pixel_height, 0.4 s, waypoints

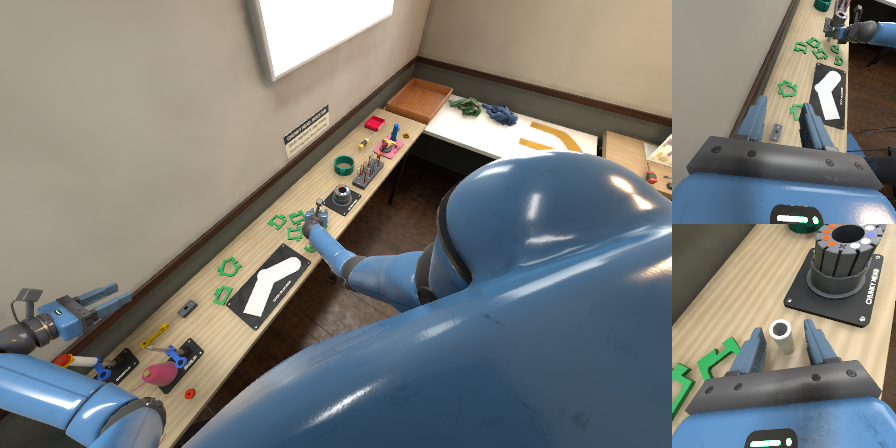R -79 853 645, 6 57 82, 100 0 -8, 55. L -587 607 182, 36 57 74, 90 0 -44, 47. Base. Camera 895, 0 83 56, 100 0 0

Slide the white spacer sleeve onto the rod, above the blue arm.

R318211042500500500463 L117293288 B500500500
